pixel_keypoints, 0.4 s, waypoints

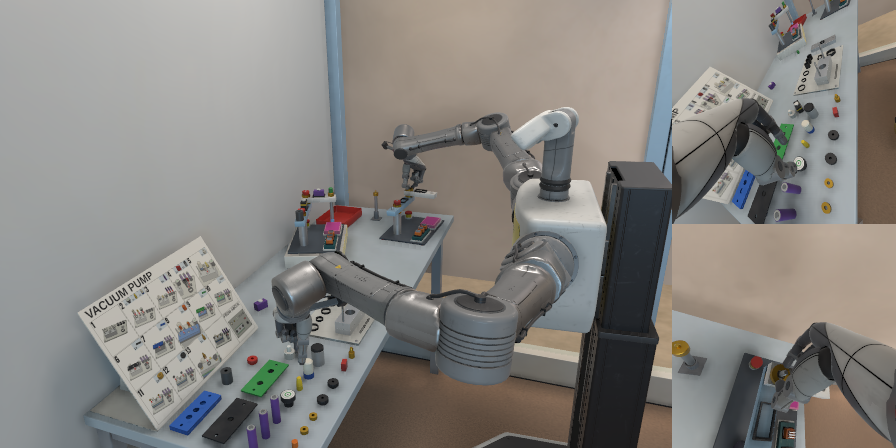R 292 -140 2107, -10 96 24, 69 -11 71, 12, tips 17 32 122, 18 71 123, 7 49 67, -12 46 60. L -77 267 1119, 5 93 36, 31 33 -89, 18, tips 15 -27 134, 17 -75 135, 7 -47 80, -11 -44 71. Base. Camera 1583, -5 -93 -36

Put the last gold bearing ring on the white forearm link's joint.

R576401500569446498576446502t500497500i500501500m500499501r500500500 L458613500465696498461679503t500500500i500500501m500500500r500500500 B500500500
